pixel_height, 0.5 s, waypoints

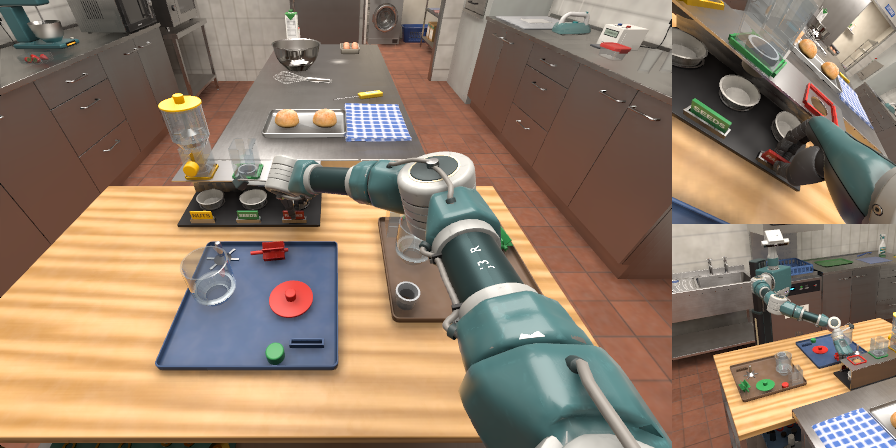R -115 531 659, 1 100 8, -1 -8 100, 2, tips 15 37 125, 24 55 126, 6 55 126, -10 41 60, -21 40 54. Base. Head -30 41. Camera 578, 0 66 75, 100 0 0

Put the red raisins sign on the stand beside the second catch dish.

R292208062500500500508t500497500i500504500m500504500r500500502l500500502 B500500500
